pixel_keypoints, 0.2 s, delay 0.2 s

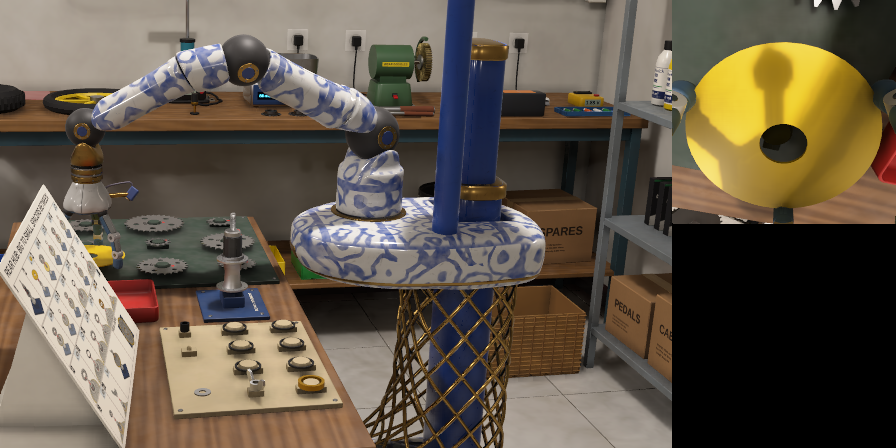R -484 59 2015, -4 96 28, -3 28 -96, 132, tips 0 -74 148, 64 37 148, -65 37 148. Base. Camera 689, 4 -96 -28

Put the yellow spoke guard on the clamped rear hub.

R278415479287491477272522483t500515502i476488503m524488504 B500500500
